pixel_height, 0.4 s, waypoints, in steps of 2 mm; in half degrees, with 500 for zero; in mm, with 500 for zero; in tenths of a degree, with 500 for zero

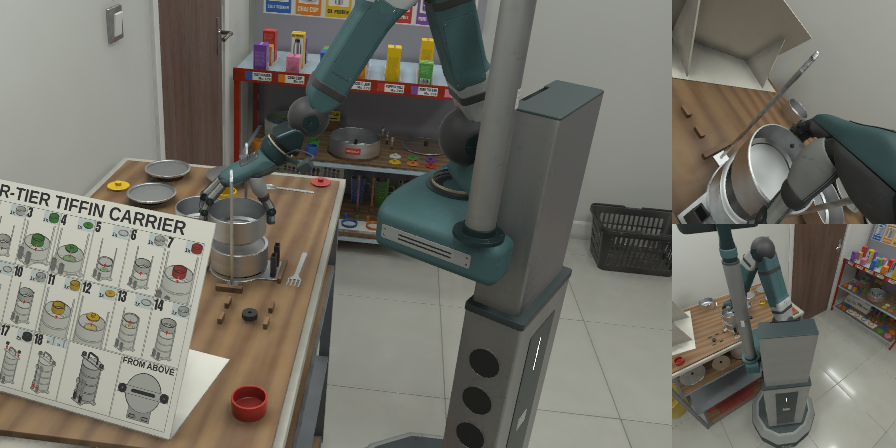R -151 599 1205, -9 100 -1, -98 -9 -17, 96, tips 15 -18 119, 22 109 121, 4 103 126. Base. Camera 1620, 3 45 90, 100 -6 0

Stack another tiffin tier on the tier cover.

R239218510500500499497t499503501i499494503m500492500 B500500500
